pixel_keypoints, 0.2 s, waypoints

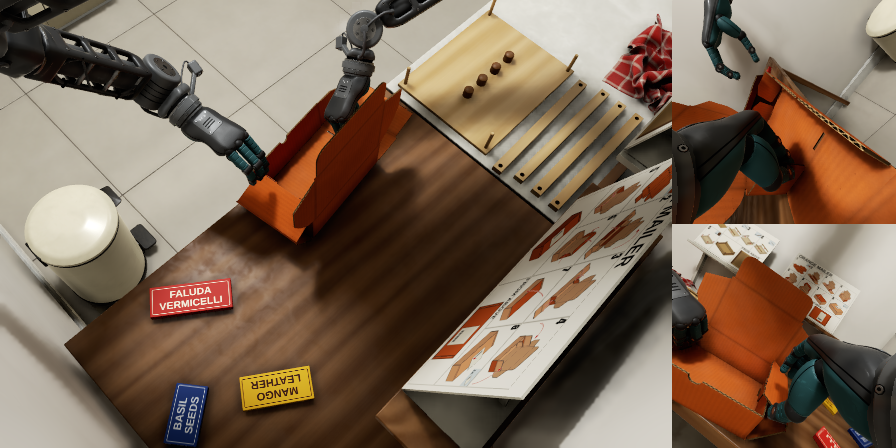R -161 -108 1103, 35 60 72, 75 29 -60, 51, tips 15 14 125, 21 80 126, 4 80 126, -12 79 122. L 33 -178 1246, 30 71 64, 67 -63 39, 0, tips 15 -32 123, 21 -44 124, 5 -44 123, -12 -44 120. Base. Camera 1079, 5 -43 -90

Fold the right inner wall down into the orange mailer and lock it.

R377356495399417497429423495t500499500i500500500m500501500r500502500 L499301501518370501512378501t507471488i497517491m501511492r501503498 B500500500
